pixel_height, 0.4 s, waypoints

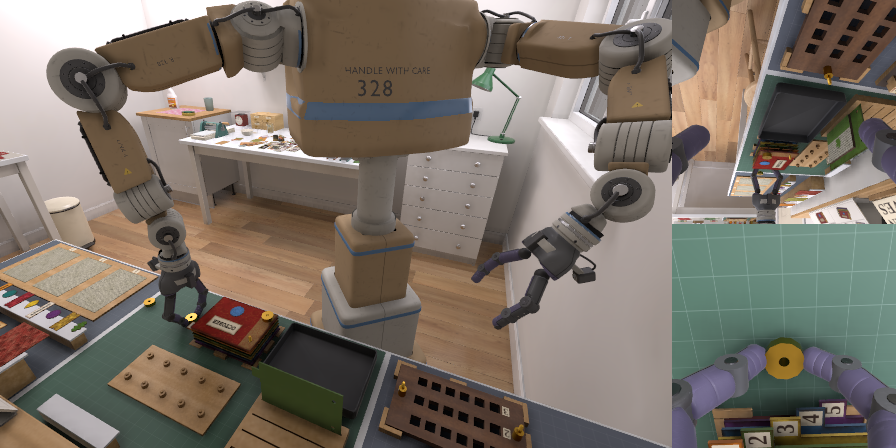R -332 545 547, 0 100 0, 45 0 89, 20, tips 0 -18 145, 0 18 146. L 267 365 418, -57 82 5, -9 0 -100, 95, tips 0 56 146, 0 -55 147. Base. Camera 560, 1 48 88, 100 -1 0

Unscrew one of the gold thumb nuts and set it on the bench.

R189313021499510500511t500494500i500506500 L488296196500500500501t500500500i500500500 B500500500
